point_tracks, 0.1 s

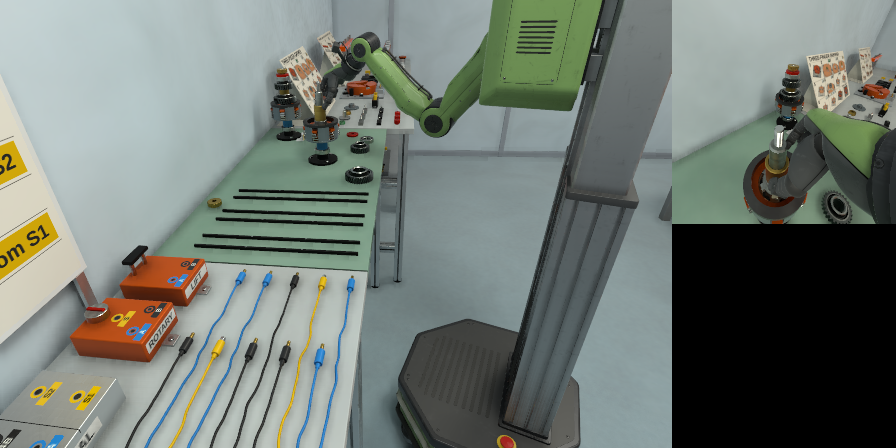R -44 -381 1258, -41 85 32, -33 -47 82, 31, tips 15 15 124, 15 78 125, 7 44 74, -10 40 66. Base. Camera 1303, -4 -86 -51
0: (336.7, 64.7, 1.220)
1: (323.6, 103.8, 1.237)
2: (318.7, 100.3, 1.279)
3: (0.015, 0.015, 0.124)
4: (0.015, 0.078, 0.125)
5: (0.007, 0.044, 0.074)
6: (-0.010, 0.040, 0.066)
base: (0.000, 0.000, 0.000)

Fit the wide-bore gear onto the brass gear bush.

0: (346.3, 54.5, 1.209)
1: (332.1, 94.1, 1.230)
2: (327.9, 90.5, 1.273)
3: (0.015, 0.013, 0.124)
4: (0.015, 0.080, 0.125)
6: (-0.010, 0.041, 0.065)
